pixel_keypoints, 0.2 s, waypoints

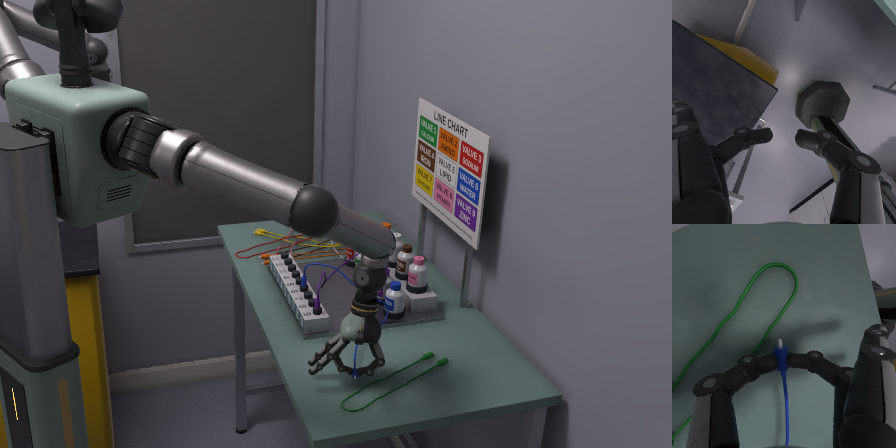R 40 342 1690, -15 97 18, -99 -15 -1, 6, tips 0 -15 129, 23 94 137, 0 9 130, -23 97 134. L -668 -194 2163, -3 92 38, 74 28 -61, 23, tips 0 21 129, 23 -100 131, 0 -19 131, -23 -100 131. Base. Camera 993, 3 -92 -39

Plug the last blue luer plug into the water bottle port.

R525645499520721499512720499t500512493i500495503m500481487r500494505 L267339500276402499265396501t500500500i500497497m500500500r500497497 B500500500
